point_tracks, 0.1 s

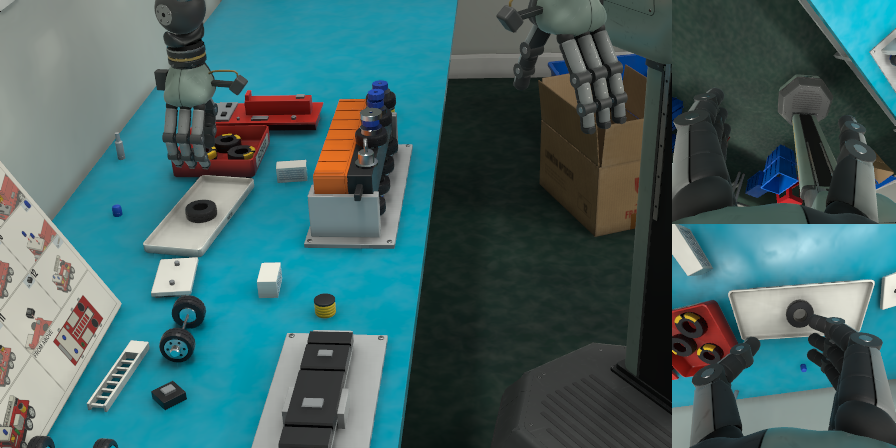R -220 -123 1683, 7 87 48, -27 48 -83, 57, tips 0 -38 145, 23 36 147, 0 36 147, -23 36 146. L 270 -154 1246, 7 87 49, -49 -39 78, 126, tips 0 76 145, 23 -74 147, 0 -74 147, -23 -74 147. Base. Camera 808, -7 -87 -49
0: (189.2, 77.6, 1.625)
1: (207.8, 137.5, 1.715)
2: (190.0, 157.4, 1.651)
3: (0.000, -0.038, 0.145)
4: (0.023, 0.036, 0.147)
5: (0.000, 0.036, 0.147)
6: (-0.023, 0.036, 0.146)
10: (563.7, -2.9, 1.188)
11: (522.0, 77.5, 1.303)
12: (602.1, 113.9, 1.189)
13: (0.000, 0.076, 0.145)
14: (0.023, -0.074, 0.147)
15: (0.000, -0.074, 0.147)
16: (-0.023, -0.074, 0.147)
base: (0.000, 0.000, 0.000)

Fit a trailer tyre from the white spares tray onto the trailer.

0: (184.9, 83.3, 1.608)
1: (203.6, 143.6, 1.698)
2: (185.4, 163.9, 1.634)
4: (0.023, 0.035, 0.147)
6: (-0.023, 0.035, 0.147)
10: (563.9, -2.9, 1.187)
11: (522.2, 77.5, 1.303)
12: (602.3, 114.0, 1.189)
